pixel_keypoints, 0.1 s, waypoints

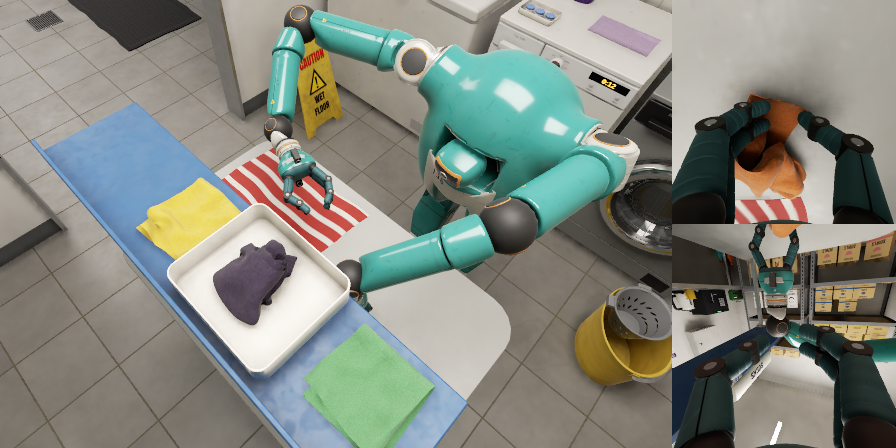R -46 -45 955, 42 81 -41, 91 -34 25, 32, tips 0 -25 145, 12 24 147, -12 25 147. L 27 232 1012, 1 54 84, -84 47 -29, 30, tips 0 24 145, 12 -23 146, -12 -23 147. Base. Camera 1809, 2 -55 -83

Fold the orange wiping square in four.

R459410499469474500487464499t500500501i500500500m500500500 L511615502504650503518636500t500496500i500504500m500505500 B500500500
